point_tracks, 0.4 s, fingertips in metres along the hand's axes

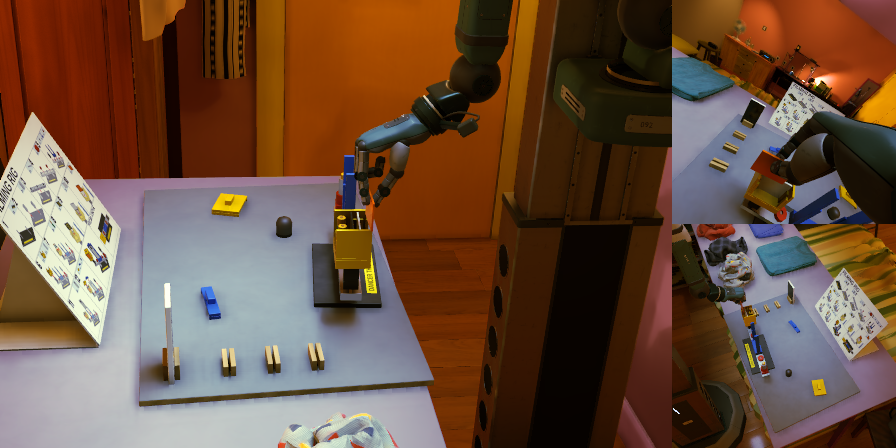R 53 -41 1473, -21 94 27, -98 -19 -8, 0, tips 15 40 124, 17 53 125, 6 45 62. Base. Camera 885, 4 -89 -46
0: (387.5, 119.5, 1.440)
1: (376.5, 197.4, 1.473)
2: (363.6, 194.9, 1.472)
3 thumb: (0.015, 0.040, 0.124)
4 index: (0.017, 0.053, 0.125)
5 middle: (0.006, 0.045, 0.062)
base: (0.000, 0.000, 0.000)

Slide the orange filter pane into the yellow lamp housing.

0: (385.4, 114.1, 1.456)
1: (374.3, 191.3, 1.489)
2: (361.6, 188.5, 1.489)
3 thumb: (0.016, 0.050, 0.120)
4 index: (0.018, 0.043, 0.122)
